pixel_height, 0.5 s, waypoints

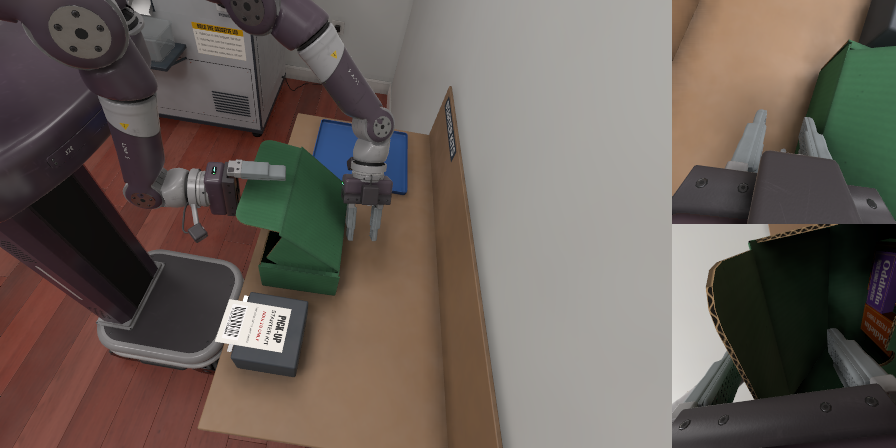R -60 474 401, 100 6 7, -6 100 -1, 94. L 114 576 388, 2 84 -54, -100 -1 -5, 40. Base. Camera 656, 8 81 58, 99 -10 0

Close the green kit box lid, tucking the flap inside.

R282186202502513547500 L361232081
